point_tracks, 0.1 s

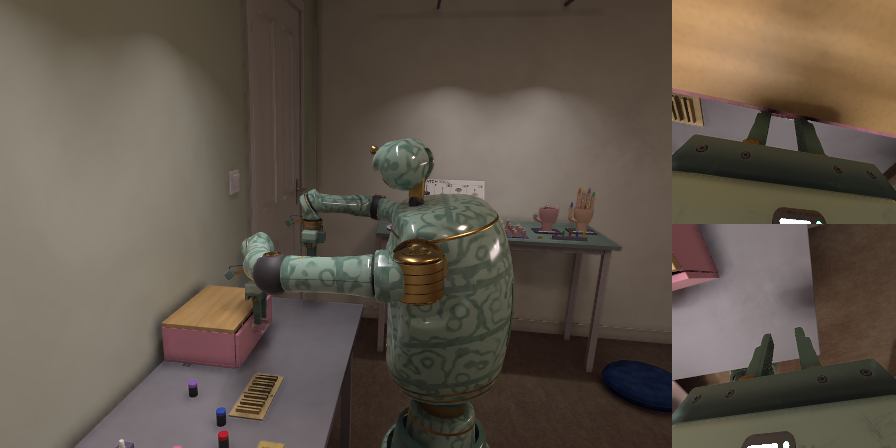R -84 132 1536, -3 97 23, 17 -22 96, 31. L -220 271 1313, -1 97 22, 17 -22 96, 32. Base. Camera 661, 1 -97 -23
0: (311.1, 227.7, 1.509)
1: (308.9, 264.0, 1.512)
2: (312.2, 259.5, 1.561)
10: (258.2, 277.0, 1.286)
11: (262.4, 312.3, 1.338)
12: (256.5, 319.8, 1.287)
base: (0.000, 0.000, 0.000)

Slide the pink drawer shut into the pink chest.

0: (310.1, 228.1, 1.511)
1: (308.0, 264.4, 1.514)
2: (311.3, 259.9, 1.562)
10: (257.4, 277.4, 1.287)
11: (261.7, 312.6, 1.339)
12: (255.8, 320.0, 1.289)
